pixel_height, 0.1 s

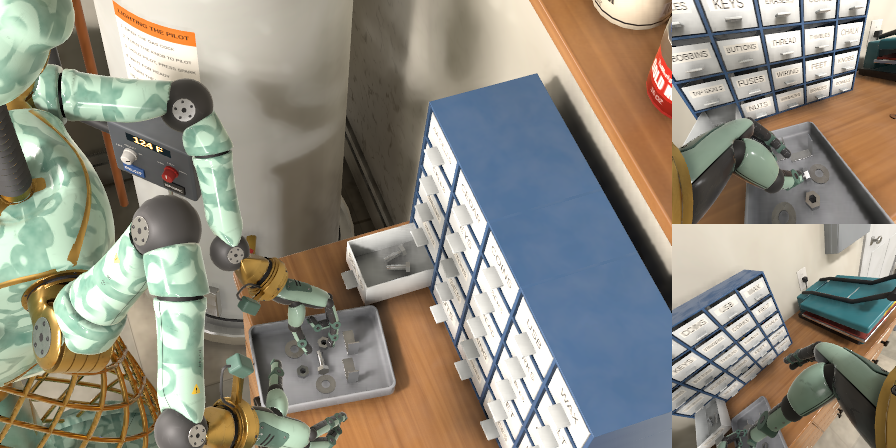R 3 1239 522, 29 52 80, 76 39 -53, 81, tips 13 -10 103, 18 89 104, 3 90 105. L 20 1495 709, 19 81 -56, -95 0 -32, 12, tips 12 -22 105, 13 -56 106, 5 -37 62. Camera 1552, 3 85 52, 100 -3 0

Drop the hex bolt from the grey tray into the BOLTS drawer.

R306393312500500500500 L321356039500500500500t500500500i500500500m500500500
